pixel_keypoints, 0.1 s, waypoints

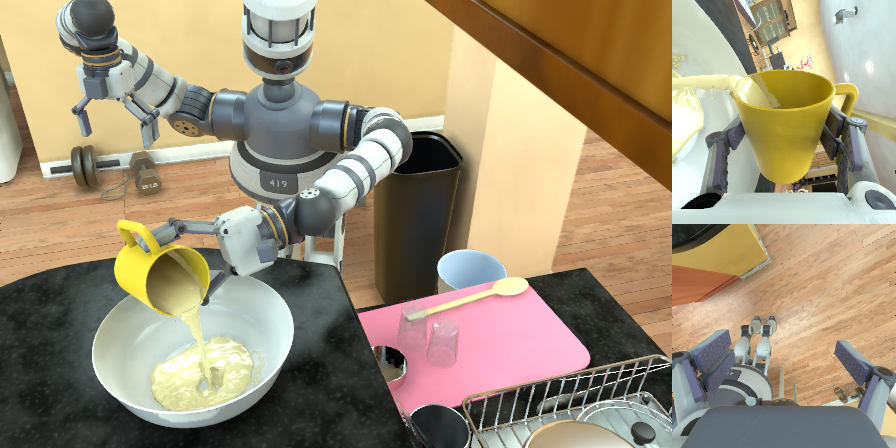R -406 -160 1192, 0 81 58, -98 -13 18, 120. L -229 67 838, -85 36 -39, -23 -91 -34, 84. Camera 830, 0 -81 -58

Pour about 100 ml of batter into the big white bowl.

R271281500 L408522500315525503338619498
